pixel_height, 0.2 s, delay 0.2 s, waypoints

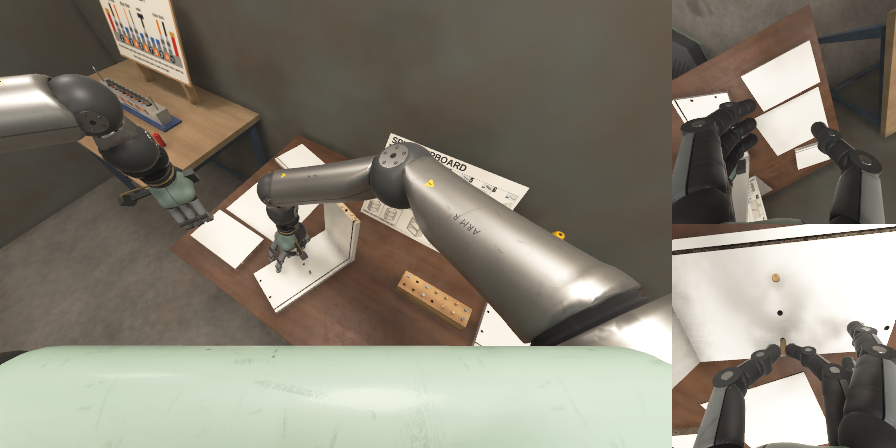R -129 719 353, 1 100 0, -81 0 -58, 3, tips 0 -12 144, 23 77 145, 0 9 146, -23 77 145. L -354 497 370, -8 97 23, -44 -24 87, 64, tips 0 41 145, 23 -40 147, 0 -40 147, -23 -39 147. Base. Head 0 57. Camera 774, 0 84 54, 100 0 0

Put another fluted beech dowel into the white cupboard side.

R295250048500500500497t500505498i500500500m500491496r500500500 L194205277500500500499i500500500m500500500r500500500 B500500501
